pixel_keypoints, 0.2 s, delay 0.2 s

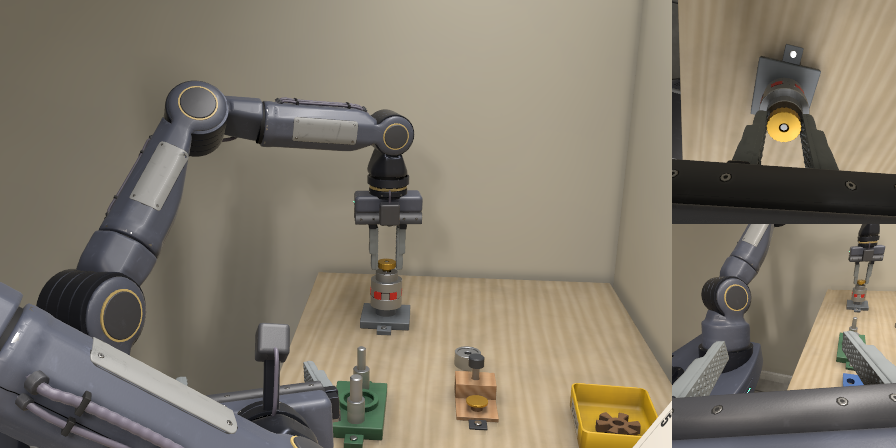R -83 149 744, -22 -16 96, 97 -9 21, 110. L 87 64 1358, 0 96 29, 100 -1 2, 31. Base. Camera 560, 0 -96 -29

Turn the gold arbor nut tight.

R429816500342749500479722500 L551453501566559487534549515 B500500500
